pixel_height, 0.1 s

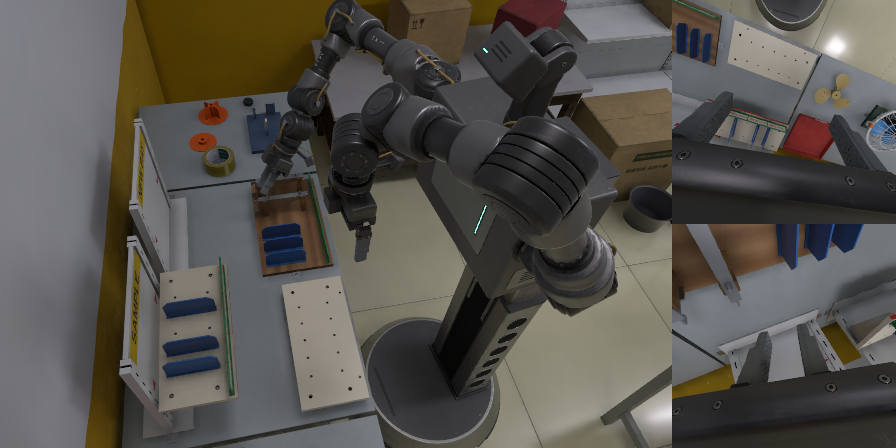R -183 1118 1008, -48 78 -40, 33 -26 -91, 30. L 44 735 562, 0 100 0, 33 0 -94, 110. Base. Camera 1287, 2 79 62, 100 -3 0

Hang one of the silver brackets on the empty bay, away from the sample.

R270178142513509503500 L348229552 B500500500
